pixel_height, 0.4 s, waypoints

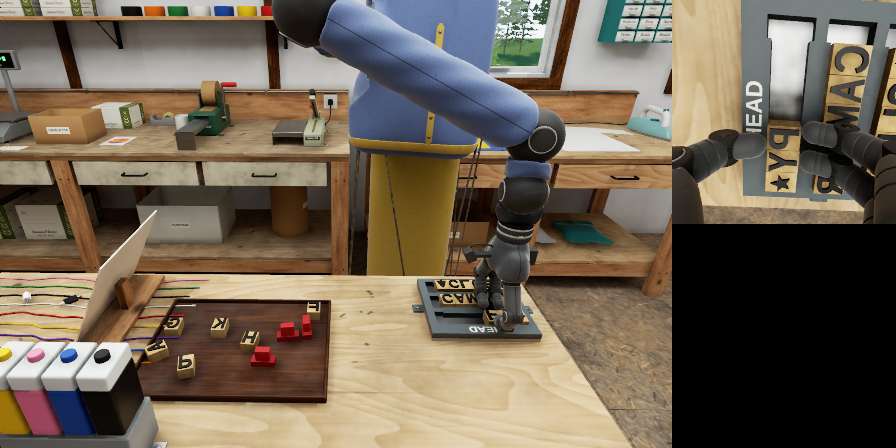R 314 523 654, -1 100 1, 1 -1 100, 32, tips 0 -28 159, 15 26 160, -15 26 160. Base. Camera 554, 0 44 90, 100 0 0

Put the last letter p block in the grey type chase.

R481300071500497500500t500500500i500500500m500500500 B500500500
